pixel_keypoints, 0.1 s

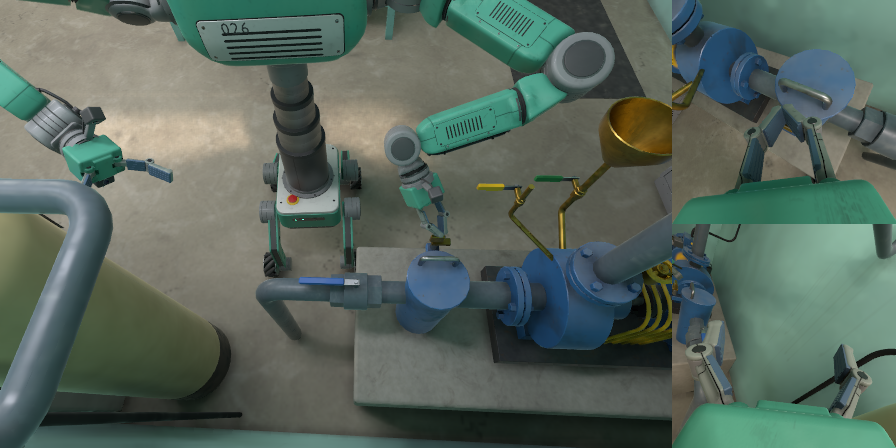R -333 -49 604, 77 58 -25, -58 49 -66, 116. L 235 16 821, 46 83 33, -82 54 -20, 0. Base. Camera 1553, -4 -46 -89

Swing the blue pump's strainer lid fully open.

R256398500335430500258483500 L588438503599514502609506500 B500500500
